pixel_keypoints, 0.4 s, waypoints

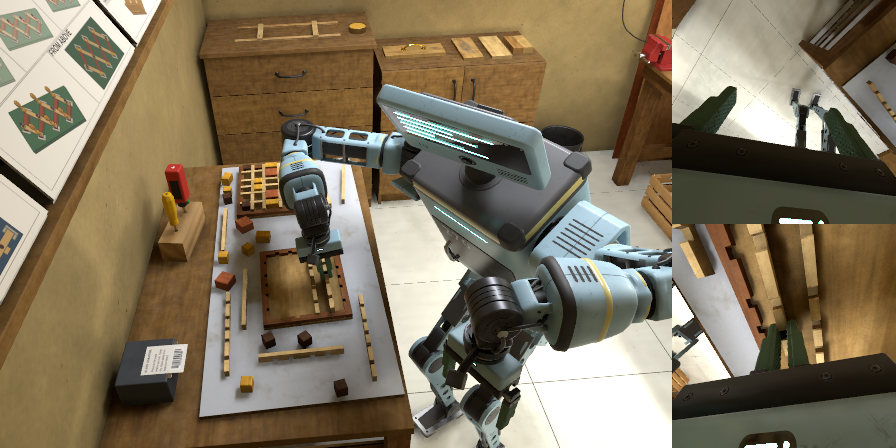R -26 127 1443, 16 75 64, -98 21 -1, 9. L 229 282 919, 3 78 63, -58 -50 64, 110. Base. Camera 1057, -3 -78 -63

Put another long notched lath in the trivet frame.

R479523500492573500484575500 L647684500 B500500500
